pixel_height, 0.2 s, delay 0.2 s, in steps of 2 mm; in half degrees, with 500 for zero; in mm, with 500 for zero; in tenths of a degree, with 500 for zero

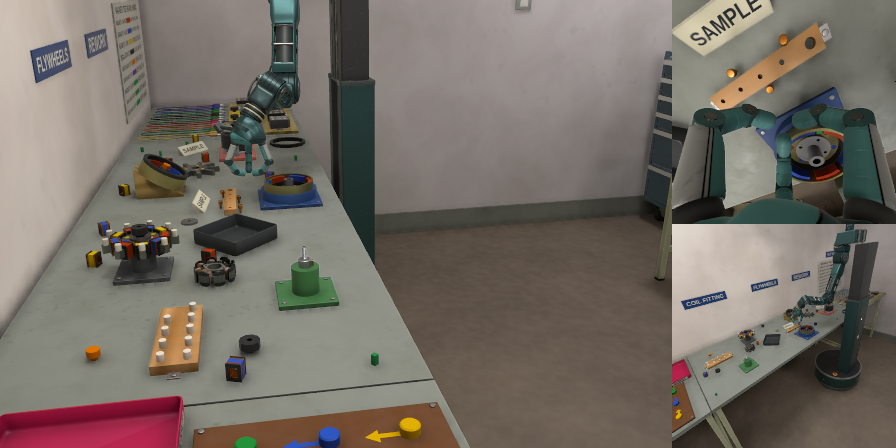R -244 465 1674, -6 100 2, 79 3 61, 22, tips 0 -19 136, 17 10 137, -17 10 136. Base. Camera 1321, -1 34 94, 100 2 0

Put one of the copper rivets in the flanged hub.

R222189416497505494501t500500500i500500500m500500500 B500500500
